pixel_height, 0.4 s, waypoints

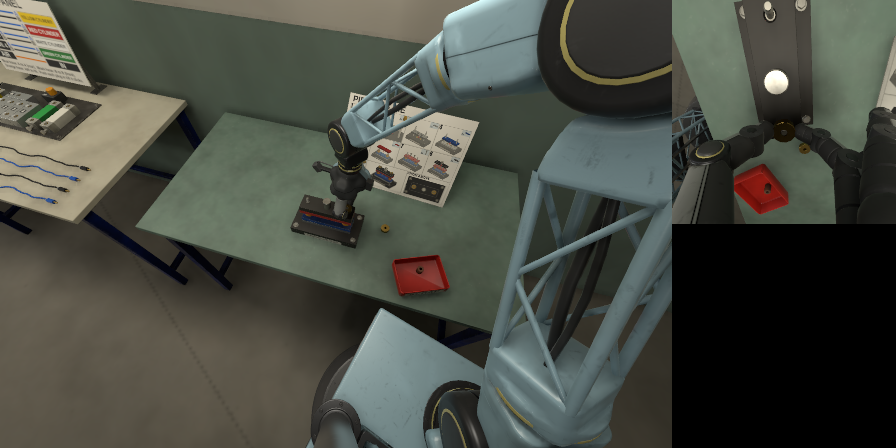R 34 677 462, 0 100 0, 44 0 90, 23, tips 0 -24 176, 30 109 170, 0 22 177, -30 111 167. Camera 821, 0 86 51, 100 0 0

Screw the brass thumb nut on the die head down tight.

R346206145500591500487t500499500i500500500m500500501r500501500
